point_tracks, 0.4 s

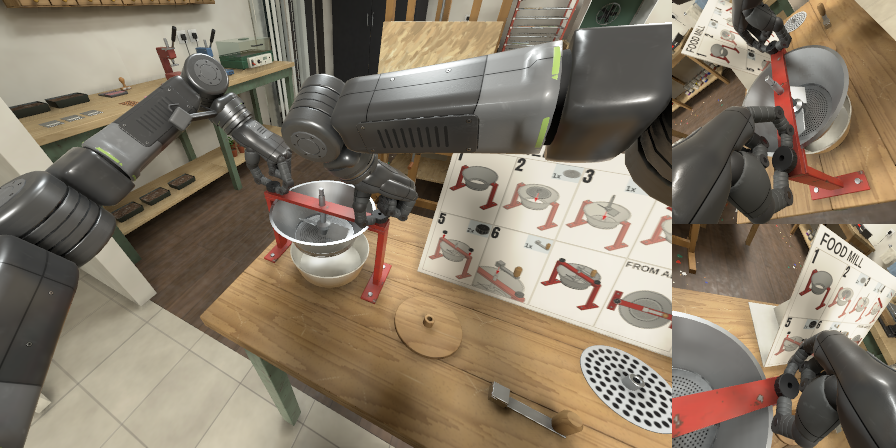R 77 -4 456, 2 76 65, 92 -27 29, 10, tips 13 29 106, 18 63 107, 7 45 63, -10 42 56, -22 42 51. L -126 -71 543, 3 76 64, -97 -13 19, 5, tips 11 -33 105, 30 -61 106, 6 -45 63, -10 -42 56, -22 -41 51. Base. Camera 1281, -2 -76 -65
0: (385.6, 157.8, 0.379)
1: (371.2, 223.2, 0.452)
2: (385.8, 218.7, 0.461)
3: (0.013, 0.029, 0.106)
4: (0.018, 0.063, 0.107)
5: (0.007, 0.045, 0.063)
6: (-0.010, 0.042, 0.056)
7: (-0.022, 0.042, 0.051)
10: (263.0, 132.6, 0.466)
11: (269.4, 188.6, 0.545)
12: (280.5, 189.8, 0.541)
13: (0.011, -0.033, 0.105)
14: (0.030, -0.061, 0.106)
15: (0.006, -0.045, 0.063)
16: (-0.010, -0.042, 0.056)
17: (-0.022, -0.041, 0.051)
base: (0.000, 0.000, 0.000)

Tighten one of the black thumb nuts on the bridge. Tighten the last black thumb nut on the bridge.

0: (385.6, 158.1, 0.379)
1: (373.7, 222.8, 0.453)
2: (383.6, 219.8, 0.459)
3: (0.021, 0.049, 0.096)
4: (0.022, 0.045, 0.097)
5: (0.007, 0.045, 0.062)
6: (-0.011, 0.042, 0.056)
10: (262.8, 132.1, 0.465)
11: (270.4, 188.4, 0.544)
12: (279.2, 189.3, 0.540)
13: (0.023, -0.050, 0.095)
14: (0.021, -0.046, 0.095)
16: (-0.011, -0.043, 0.056)
17: (-0.021, -0.041, 0.051)
base: (0.000, 0.000, 0.001)
